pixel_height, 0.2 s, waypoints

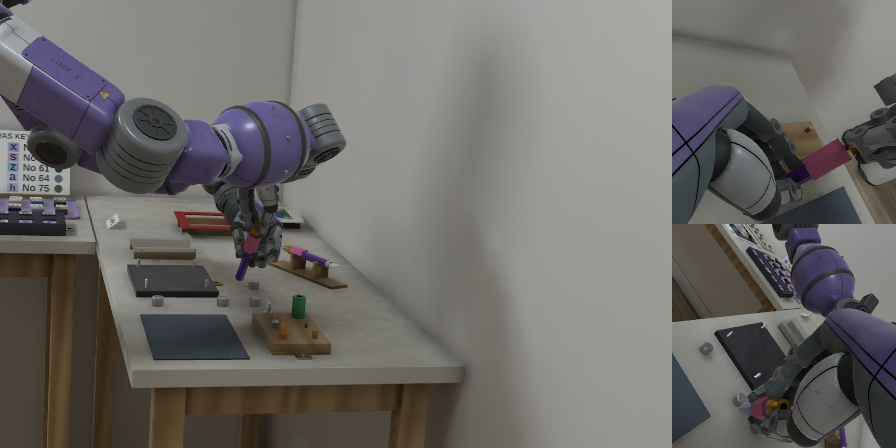R -96 357 1717, -2 95 31, -65 -25 72, 9, tips 15 31 124, 23 55 125, 6 57 126, -10 40 61. L -108 418 1759, -16 45 -88, -96 -28 3, 7, tips 16 -35 123, 25 -57 126, 7 -57 125, -10 -42 56. Base. Camera 528, 2 20 98, 100 -8 0

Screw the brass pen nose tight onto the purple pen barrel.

R256223170487547528491t501511497i499497499m500493497r500501498 L248253110500500500493t507456472i493526487m497524485r500500500 B500500500
